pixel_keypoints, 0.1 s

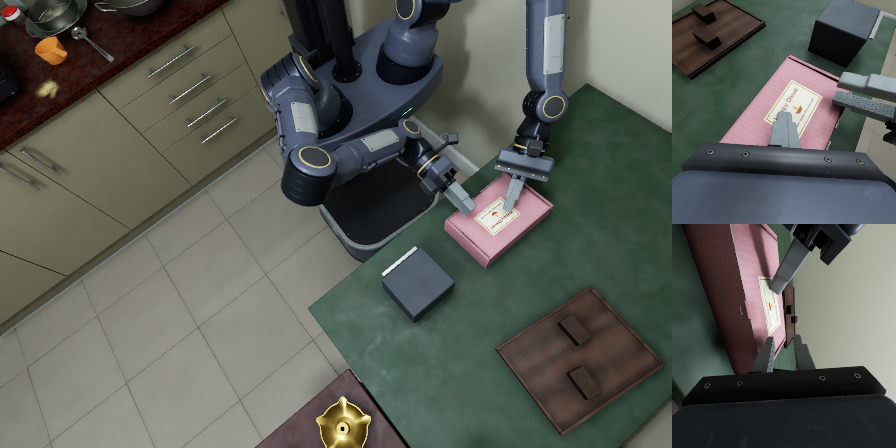R 301 -38 907, 63 75 -18, -1 -23 -97, 26. L 396 -44 909, -17 91 37, -89 -31 35, 0. Base. Camera 931, -18 -41 -89

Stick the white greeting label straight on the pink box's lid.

R578416462609481489620469447 L688395502665469503674473503 B500500500
